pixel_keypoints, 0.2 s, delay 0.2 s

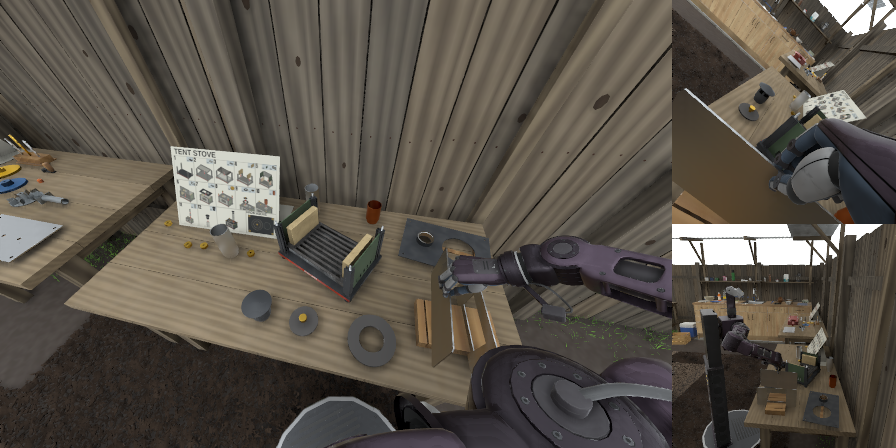R 249 149 492, -18 64 74, -94 -33 6, 0, tips 13 36 104, 20 45 105, 5 45 105, -9 34 48, -18 34 44. Base. Head -22 46. Camera 1375, 0 -70 -72

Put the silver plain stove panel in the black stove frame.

R678512307636572350623558366t507538473i496480489m498479486r500500500l500500500 B500500500
